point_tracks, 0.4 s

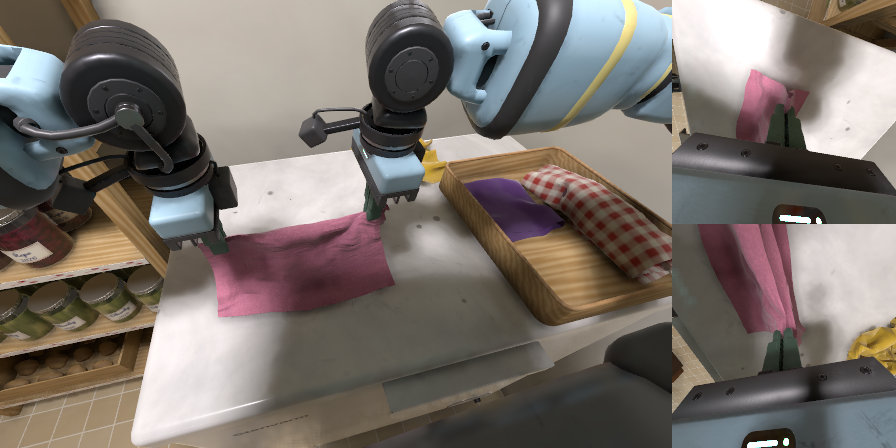R 54 -21 407, -3 61 80, -25 -78 58, 2. L -158 25 368, -2 61 79, -26 -77 58, 2. Base. Camera 390, 0 -67 -74
0: (386.2, 140.6, 0.311)
1: (373.9, 214.2, 0.401)
2: (369.1, 203.2, 0.413)
10: (179.6, 175.2, 0.272)
11: (217.6, 235.1, 0.374)
12: (217.7, 248.4, 0.361)
base: (0.000, 0.000, 0.000)

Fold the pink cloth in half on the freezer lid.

0: (381.6, 106.7, 0.305)
1: (368.9, 186.0, 0.399)
2: (364.7, 176.3, 0.409)
10: (169.9, 137.3, 0.266)
11: (210.9, 205.8, 0.370)
12: (211.1, 217.4, 0.359)
